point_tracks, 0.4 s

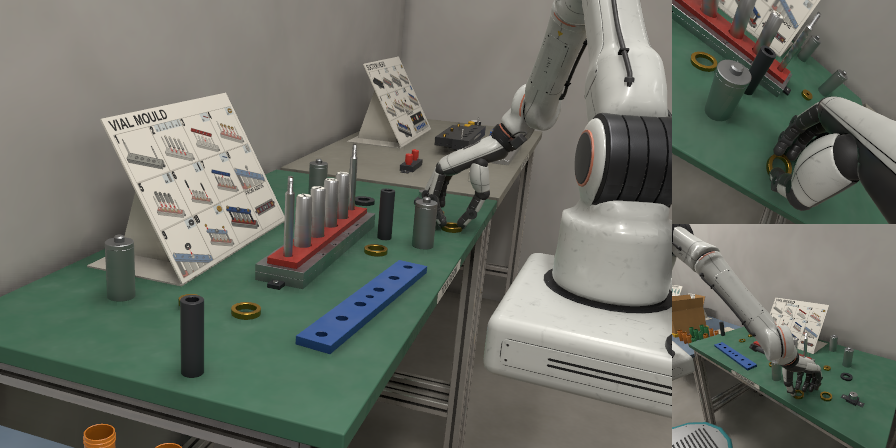R 260 -9 1602, -6 95 30, -94 -16 31, 23, tips 24 52 172, 34 93 176, 7 101 177, -17 111 173, -39 113 155. Base. Camera 480, 5 -95 -30
0: (461.0, 164.8, 1.565)
1: (464.8, 220.3, 1.595)
2: (445.1, 217.2, 1.608)
3: (0.024, 0.052, 0.172)
4: (0.034, 0.093, 0.176)
5: (0.007, 0.101, 0.177)
6: (-0.017, 0.111, 0.173)
7: (-0.039, 0.113, 0.155)
base: (0.000, 0.000, 0.000)

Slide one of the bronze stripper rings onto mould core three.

0: (460.8, 162.8, 1.562)
1: (461.3, 217.9, 1.594)
2: (448.3, 215.9, 1.603)
3: (0.026, 0.070, 0.165)
4: (0.033, 0.085, 0.174)
5: (0.007, 0.091, 0.173)
7: (-0.039, 0.114, 0.155)
